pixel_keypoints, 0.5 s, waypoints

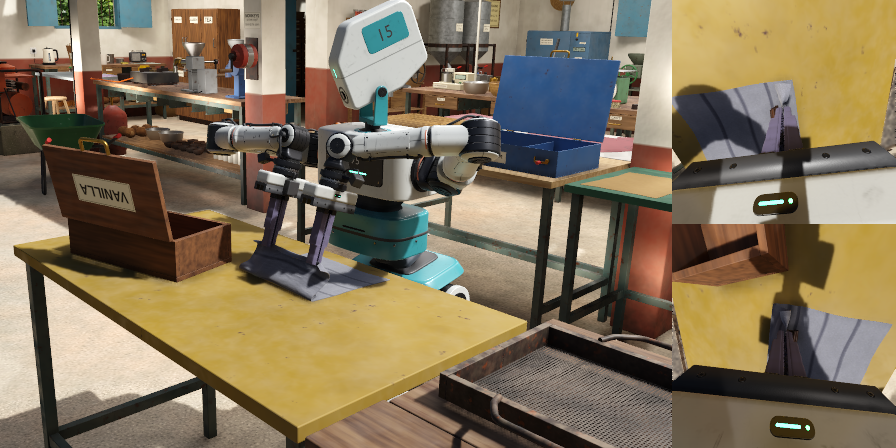R -163 43 1724, -24 97 6, 72 13 69, 3. L -49 79 1597, -25 97 6, -71 -14 -69, 3. Base. Camera 1379, 2 -96 -27

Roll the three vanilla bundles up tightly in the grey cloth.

R459470522433531507447541517 L505491524478558509492567519 B500500500
